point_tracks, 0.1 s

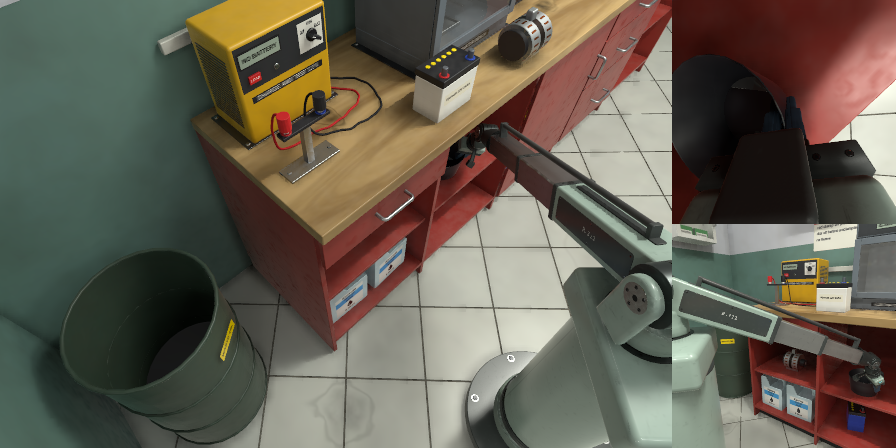R 496 -276 1695, -15 19 97, 98 12 13, 9. Camera 1682, -6 -59 -80
0: (472.7, 143.0, 1.578)
1: (455.4, 153.6, 1.693)
2: (462.3, 154.7, 1.697)

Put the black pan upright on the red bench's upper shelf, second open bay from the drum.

0: (472.7, 143.4, 1.580)
1: (456.4, 154.1, 1.695)
2: (461.1, 154.8, 1.698)
